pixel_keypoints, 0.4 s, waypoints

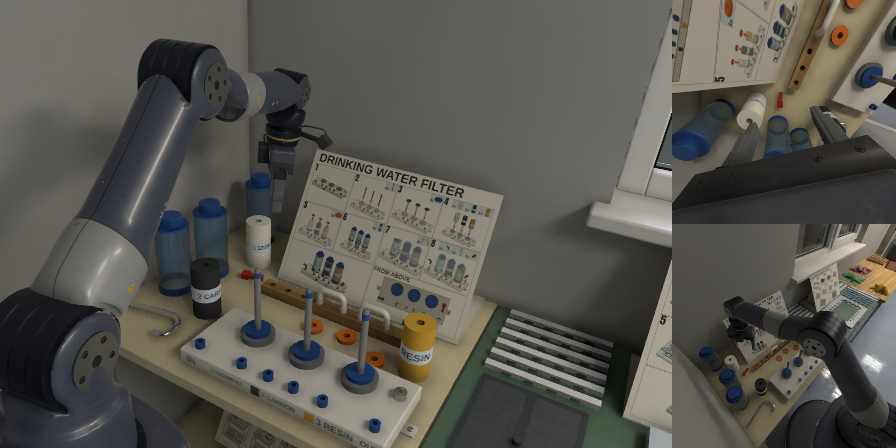R -124 -54 1147, -16 89 42, 15 45 -88, 74. Base. Camera 686, 6 -89 -45

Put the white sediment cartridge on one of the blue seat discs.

R423382573423446570425472575 B500500500
